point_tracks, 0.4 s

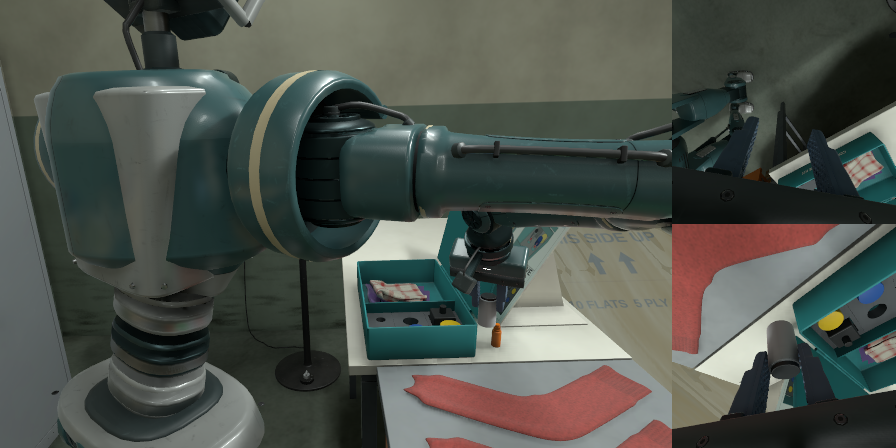R 260 131 750, 21 75 63, -89 -12 44, 29. L -228 -82 955, 2 96 29, 72 -21 66, 50. Base. Camera 1309, -3 -96 -28
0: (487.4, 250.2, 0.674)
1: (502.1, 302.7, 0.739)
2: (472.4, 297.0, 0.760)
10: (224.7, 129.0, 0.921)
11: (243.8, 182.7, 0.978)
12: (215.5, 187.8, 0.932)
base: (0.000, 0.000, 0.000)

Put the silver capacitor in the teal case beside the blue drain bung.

0: (431.7, 237.5, 0.726)
1: (448.1, 287.6, 0.792)
2: (425.3, 283.1, 0.811)
10: (224.8, 128.9, 0.921)
11: (243.8, 182.7, 0.978)
12: (215.6, 187.7, 0.932)
